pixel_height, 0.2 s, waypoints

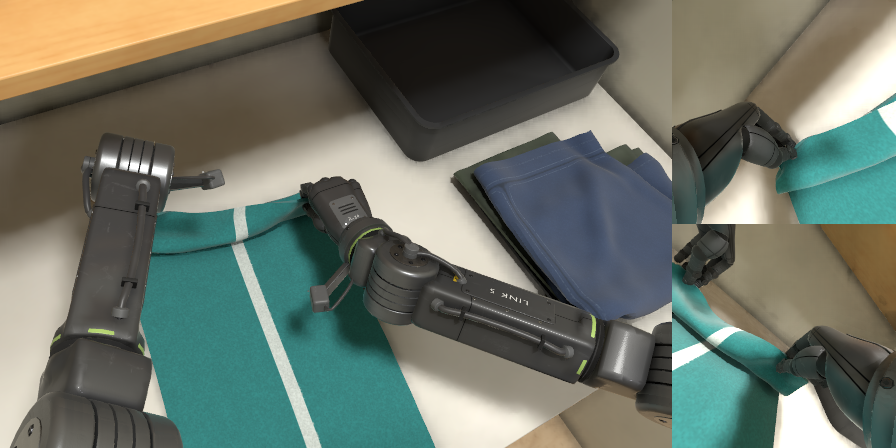R 53 685 451, -23 86 45, -38 -51 77, 0, tips 14 46 103, 13 55 105, 5 38 53, -8 36 47, -18 35 43. L -150 693 439, 4 99 -10, 40 -11 -91, 0, tips 13 -31 105, 18 -41 105, 3 -42 106, -10 -39 103, -24 -40 92. Base. Camera 737, 11 84 53, 99 -13 0

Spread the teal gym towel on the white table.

R309209053500500500500t506536473i508462477 L147210045t505459473i496524485m502513492r500500500l500500500
